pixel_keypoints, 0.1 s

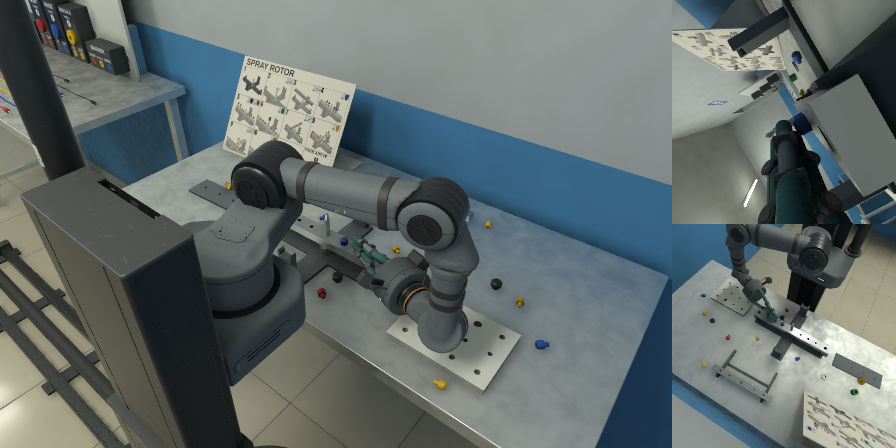R 50 42 1084, -47 -47 75, 25 74 62, 4. Base. Camera 777, -1 -79 -61

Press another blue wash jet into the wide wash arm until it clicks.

R551575505520525505524541508
